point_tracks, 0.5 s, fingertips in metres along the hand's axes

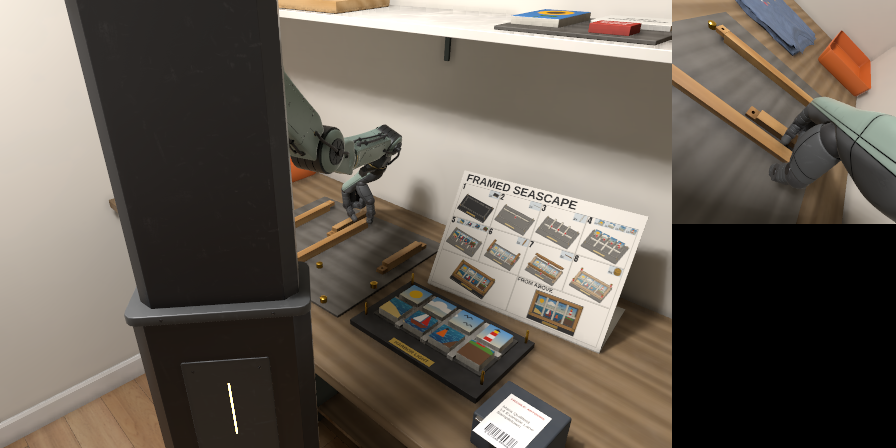R 77 -20 1574, 18 92 34, -71 -11 69, 23, tips 19 27 149, 20 86 150, 8 52 90, -13 48 80. Base. Camera 782, -3 -88 -47
0: (353.8, 178.2, 1.534)
1: (366.0, 217.1, 1.559)
2: (355.2, 215.6, 1.590)
3 thumb: (0.019, 0.027, 0.149)
4 index: (0.020, 0.086, 0.150)
5 middle: (0.008, 0.052, 0.090)
6 ring: (-0.013, 0.048, 0.080)
base: (0.000, 0.000, 0.000)

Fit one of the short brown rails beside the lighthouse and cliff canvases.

0: (348.8, 177.0, 1.546)
1: (361.1, 215.6, 1.572)
2: (350.5, 214.1, 1.602)
3 thumb: (0.020, 0.027, 0.149)
5 middle: (0.007, 0.053, 0.089)
6 ring: (-0.013, 0.049, 0.079)
